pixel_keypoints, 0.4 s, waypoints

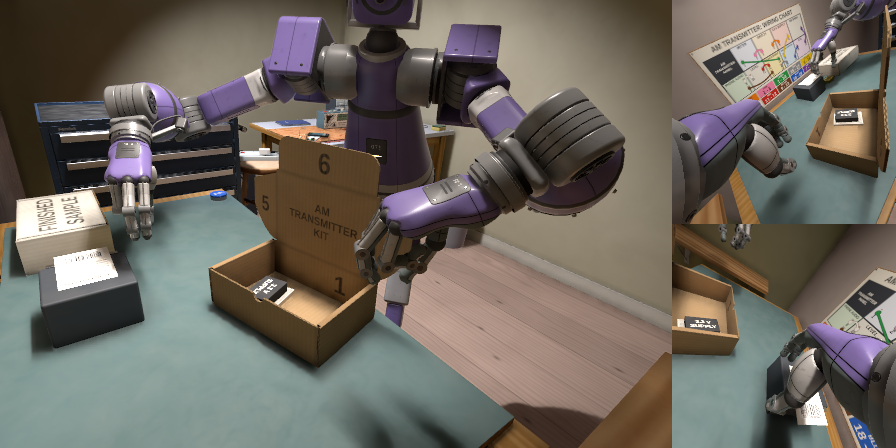R -318 1 652, 0 97 25, 29 24 -93, 70, tips 15 4 125, 24 89 126, 7 89 126, -10 40 66. L 64 54 457, -25 81 52, 96 15 23, 26, tips 15 -27 124, 24 -67 125, 6 -68 125, -10 -40 66. Base. Camera 419, 5 -91 -41

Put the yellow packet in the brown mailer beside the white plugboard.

R275380522300479524256496517t500500500i500500500m500500500r500500500 L592434500572571500536564500t500500500i500500500m500500500r500500500 B500500500
